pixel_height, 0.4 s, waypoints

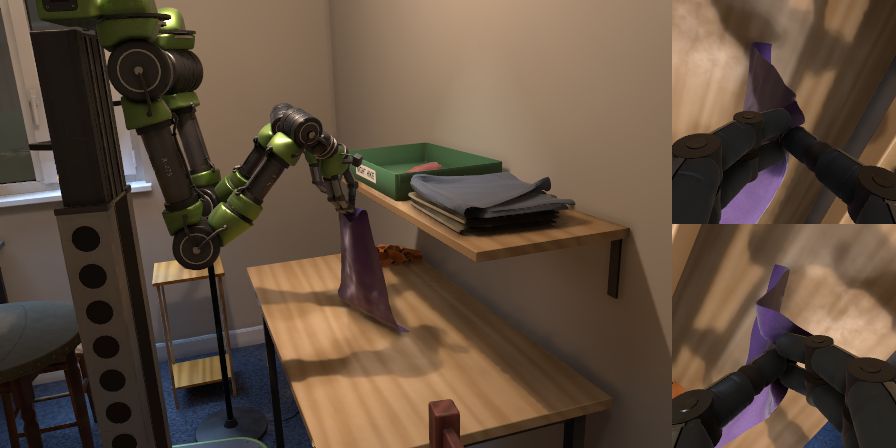R 11 322 1317, 24 97 7, -57 20 -79, 0, tips 0 -7 146, 12 4 147, -12 4 147. L -29 323 1525, 24 97 7, 84 -24 48, 0, tips 0 8 145, 12 -4 147, -12 -6 147. Base. Camera 670, -2 27 96, 100 6 0

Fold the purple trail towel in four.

R350209349500500500501t500514493i500489495m500488494 L338191348500500500500t500487494i500512495m500511495 B500500500
